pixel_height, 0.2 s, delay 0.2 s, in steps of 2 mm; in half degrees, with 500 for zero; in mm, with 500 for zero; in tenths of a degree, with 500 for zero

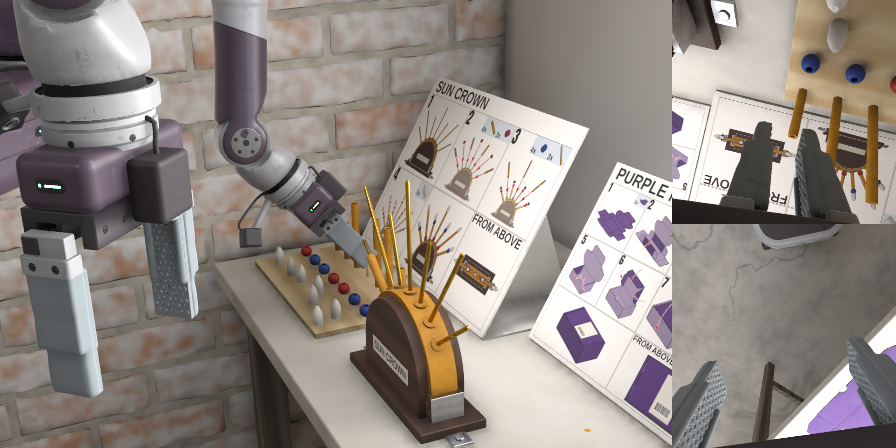R -138 243 503, 0 100 0, 38 0 92, 94. L 10 451 1145, 64 76 10, -28 11 95, 21. Base. Camera 1317, -2 34 94, 100 5 0

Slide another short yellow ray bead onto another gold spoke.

R129331537500500500500 L376262421512500504500 B500500500
